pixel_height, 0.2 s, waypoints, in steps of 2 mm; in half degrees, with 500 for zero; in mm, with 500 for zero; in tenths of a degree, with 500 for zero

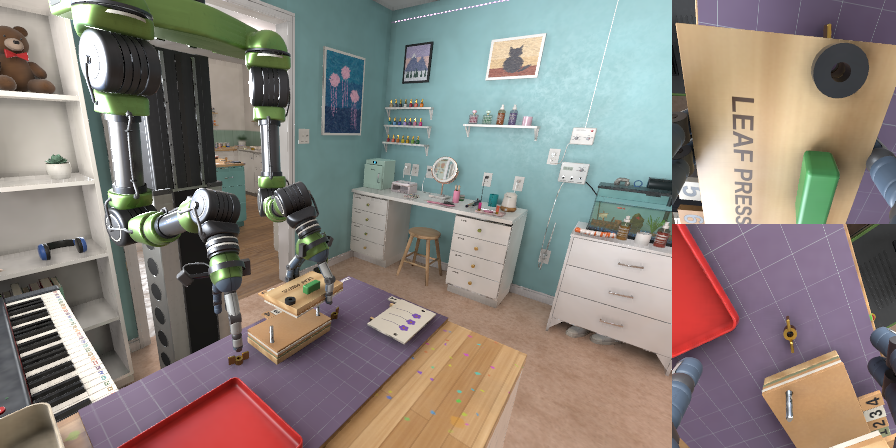R -201 393 563, 1 100 0, -48 0 88, 123, tips 0 -70 146, 12 70 146, -12 70 146. L -50 406 734, -3 100 -3, 79 0 -61, 104, tips 0 61 146, 12 -60 147, -12 -60 147. Base. Camera 1370, 1 30 96, 100 -4 0

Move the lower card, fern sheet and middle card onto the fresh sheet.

R238319487500493500499t500500500i500499500m500499500 L323280482500492500485t500471501i500527501m500527501 B500500500
